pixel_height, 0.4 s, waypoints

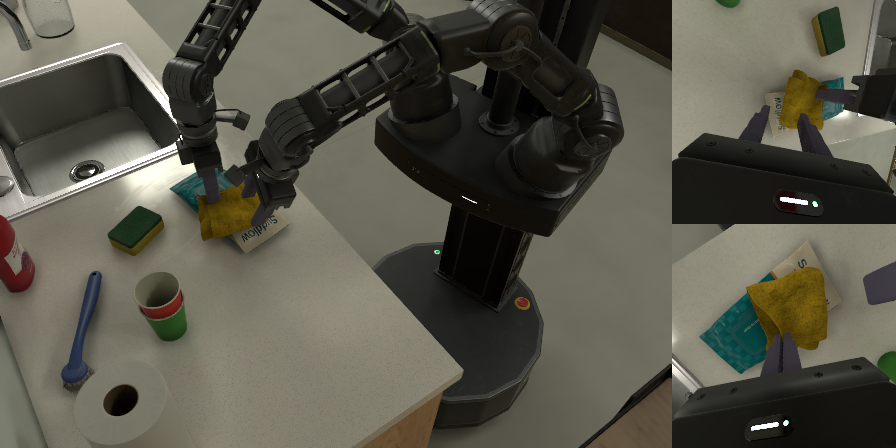R -245 843 836, 1 100 -3, 36 -4 -93, 3. L -150 786 749, -34 90 26, -34 -38 86, 46. Camera 917, 0 74 67, 100 0 0

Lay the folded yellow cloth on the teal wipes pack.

R209187079488504495502 L253205131
